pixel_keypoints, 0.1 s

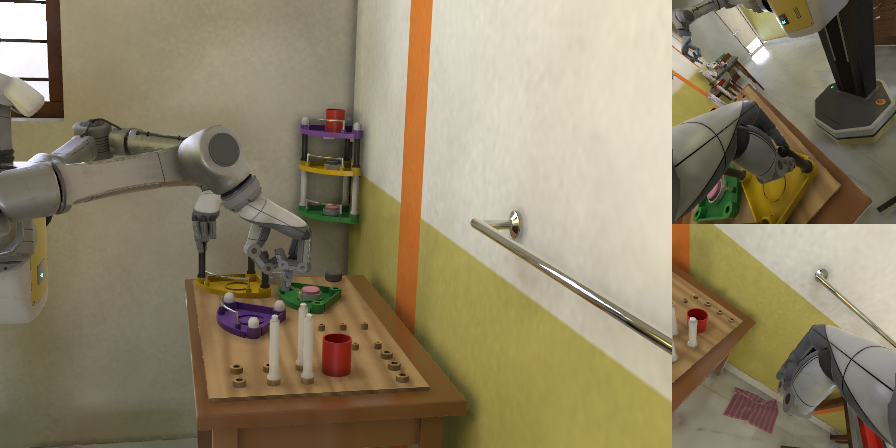R -85 92 1328, -3 97 23, 98 -2 20, 0, tips 22 48 92, 18 57 136, 6 47 80, -11 43 72. L -345 61 2196, -3 98 20, 6 -20 98, 3, tips 16 -37 133, 17 -64 134, 7 -49 67, -11 -47 60. Base. Camera 663, 3 -98 -22

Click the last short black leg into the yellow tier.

R446473501426586497465585504t489457541i498546501m500500499r500500500 L366473501366539499366541503t503470487i506529486m500501500r500501500 B500500500
